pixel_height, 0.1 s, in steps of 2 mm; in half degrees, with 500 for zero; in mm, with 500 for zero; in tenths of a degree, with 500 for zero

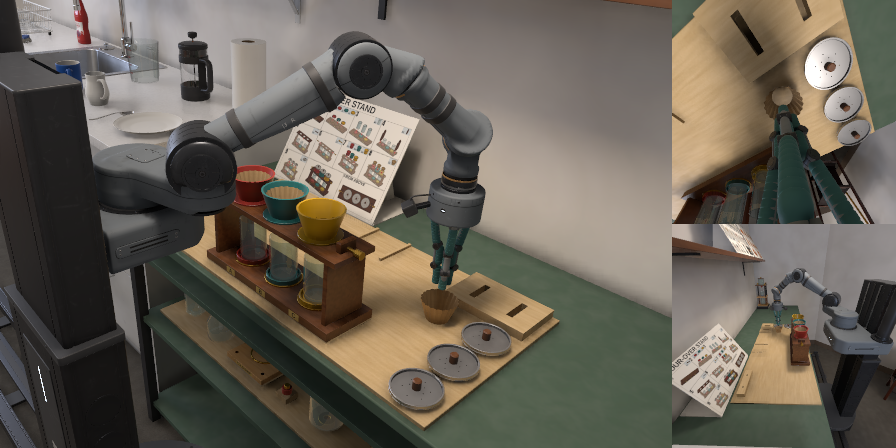R 239 620 989, -1 100 0, 81 1 -59, 10. Base. Camera 1500, 2 46 89, 100 -5 0

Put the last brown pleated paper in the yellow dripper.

R441284434500500499500 B500500500
